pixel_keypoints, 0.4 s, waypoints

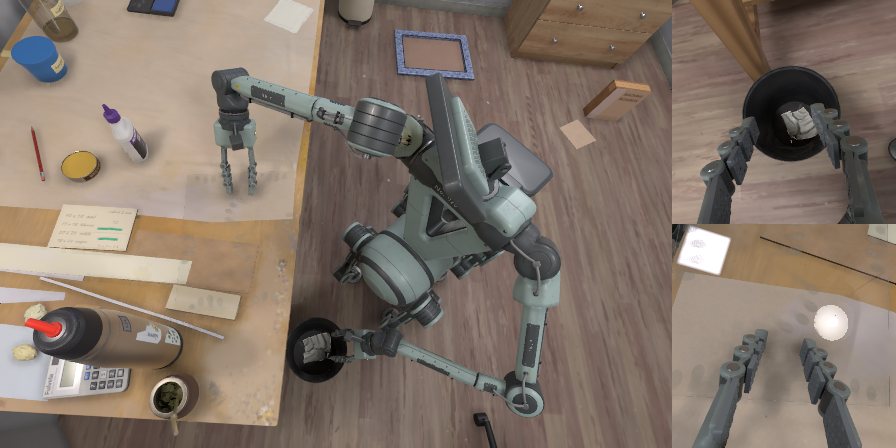R -236 -94 844, -8 82 56, -100 -4 -8, 40. L 3 408 1144, -63 29 72, 2 -92 39, 62. Camera 1682, 8 -39 -92

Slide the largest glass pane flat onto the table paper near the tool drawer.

R405296586417368578397363582 L524678500500661500500700500
